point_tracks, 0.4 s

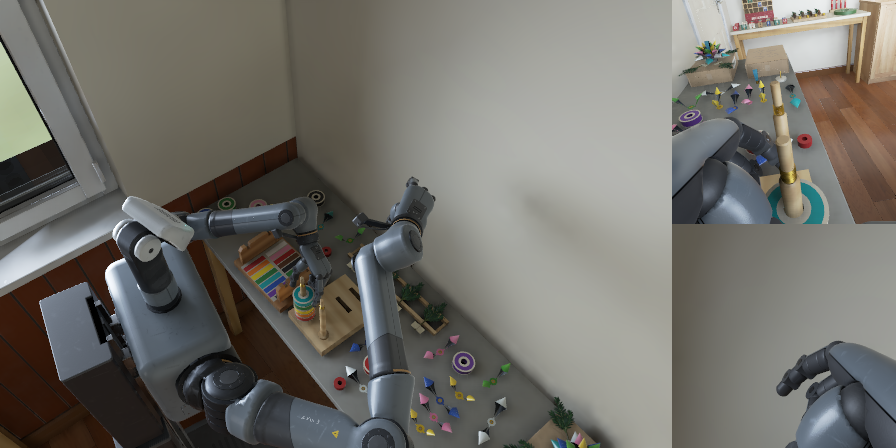R 147 -46 1266, -9 2 100, 57 -82 7, 48, tips 17 2 124, 27 90 125, 6 44 75, -13 41 66. L -82 184 1561, -31 83 46, -76 -51 41, 48, tips 17 -2 124, 28 -90 125, 6 -43 72, -13 -40 64. Camera 1479, -1 -62 -78
0: (414.4, 198.5, 1.147)
1: (393.2, 214.6, 1.264)
2: (410.6, 189.5, 1.269)
3: (0.017, 0.002, 0.124)
4: (0.027, 0.090, 0.125)
5: (0.006, 0.044, 0.075)
6: (-0.013, 0.041, 0.066)
10: (318.0, 255.2, 1.506)
11: (295.7, 283.9, 1.575)
12: (314.2, 297.9, 1.547)
13: (0.017, -0.002, 0.124)
14: (0.028, -0.090, 0.125)
15: (0.006, -0.043, 0.072)
16: (-0.013, -0.040, 0.064)

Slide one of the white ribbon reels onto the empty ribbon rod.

0: (414.5, 198.5, 1.147)
1: (393.3, 214.6, 1.264)
2: (410.7, 189.4, 1.269)
4: (0.028, 0.090, 0.125)
5: (0.006, 0.044, 0.074)
10: (318.5, 237.5, 1.449)
11: (295.3, 268.0, 1.518)
12: (314.5, 282.3, 1.491)
14: (0.028, -0.091, 0.125)
15: (0.006, -0.044, 0.075)
16: (-0.013, -0.040, 0.066)
